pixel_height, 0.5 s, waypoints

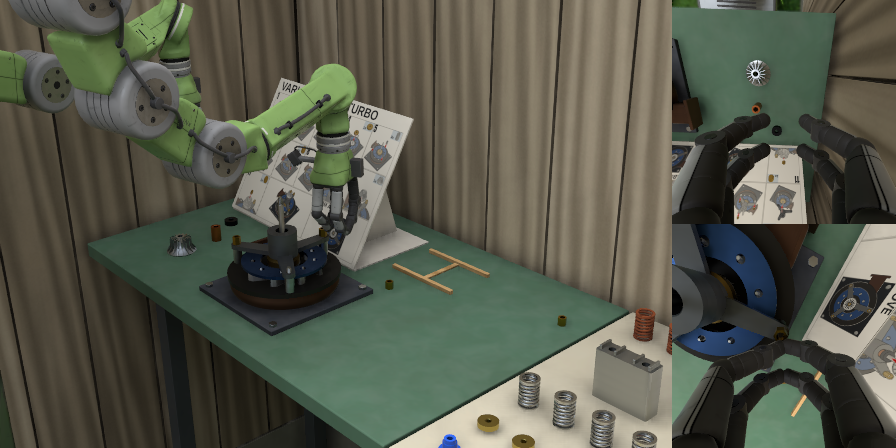R -18 669 1536, 1 100 1, 42 -1 91, 0, tips 17 -4 142, 18 5 144, -18 4 144, -18 -5 143. L -322 588 1765, 0 100 0, -64 0 77, 29, tips 19 23 147, 18 -22 147, -18 -23 146, -18 23 147. Base. Camera 773, -1 40 92, 100 3 0

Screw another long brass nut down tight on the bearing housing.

R332227102500500502520t500486504i500513503m500514503r500487503 L181147186500500499499i500500500m500500500r500500500 B500500500
